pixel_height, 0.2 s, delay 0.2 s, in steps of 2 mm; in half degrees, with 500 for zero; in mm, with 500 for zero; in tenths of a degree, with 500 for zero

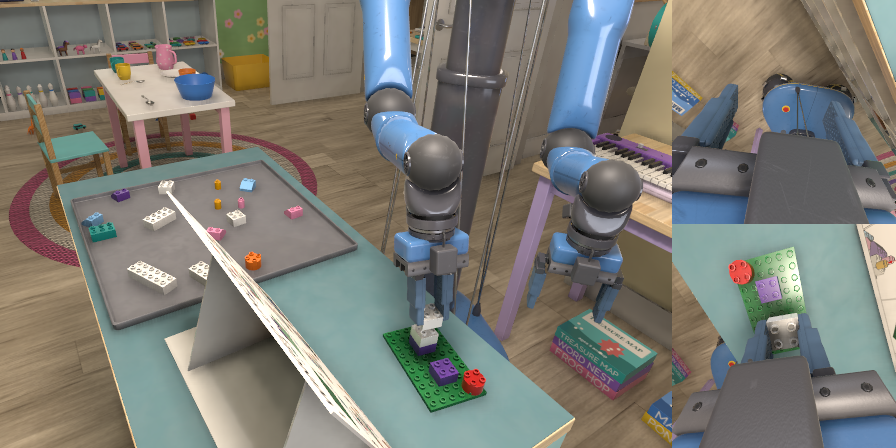R 158 486 542, 8 97 -24, -95 0 -30, 30. L 403 529 617, 0 100 0, -96 0 29, 94. Base. Camera 1394, 2 53 85, 100 -4 0

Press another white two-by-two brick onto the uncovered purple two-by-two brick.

R449342439499494500470 L564304433
